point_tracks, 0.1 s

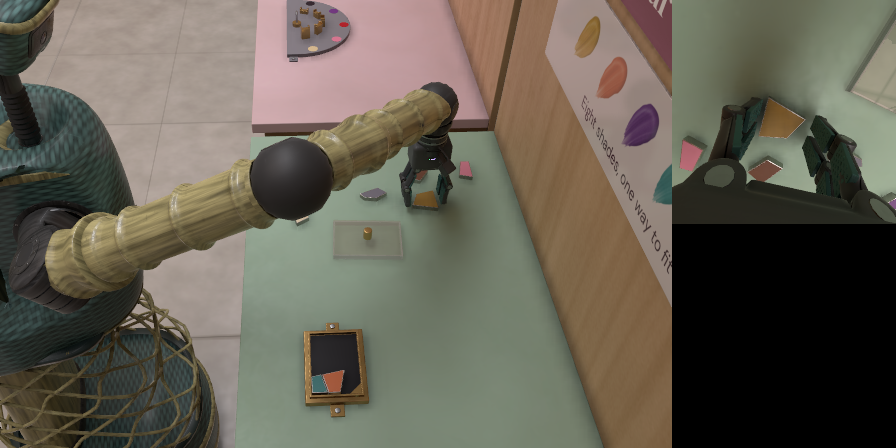R 192 -68 1515, -1 71 70, -99 8 -9, 65. Base. Camera 1052, 1 -71 -71
0: (428.9, 148.4, 1.430)
1: (442.4, 190.4, 1.518)
2: (403.9, 193.3, 1.511)
base: (0.000, 0.000, 0.000)

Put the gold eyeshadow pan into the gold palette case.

0: (428.5, 151.0, 1.436)
1: (442.1, 192.6, 1.524)
2: (403.8, 195.5, 1.517)
